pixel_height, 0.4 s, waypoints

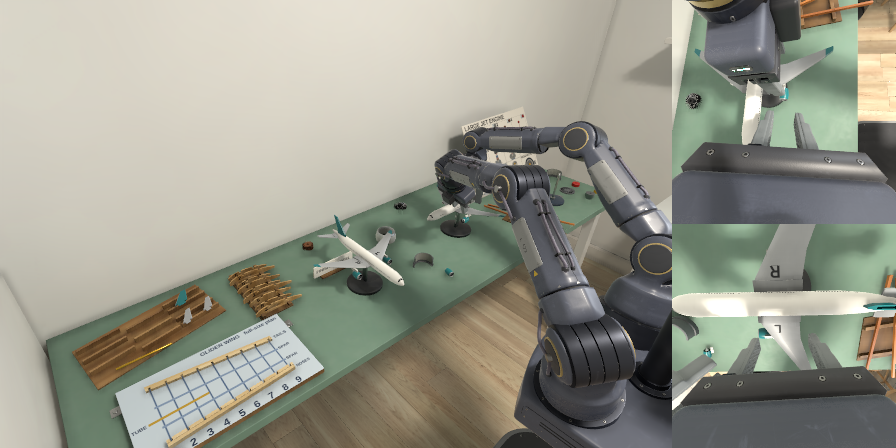R 450 717 1258, 6 100 -8, 76 1 65, 70. L 388 685 1187, 34 84 42, 58 17 -79, 29. Base. Camera 848, -1 53 85, 100 1 0

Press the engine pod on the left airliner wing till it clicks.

R470207116500500500500 L459205163500500500500 B500500500
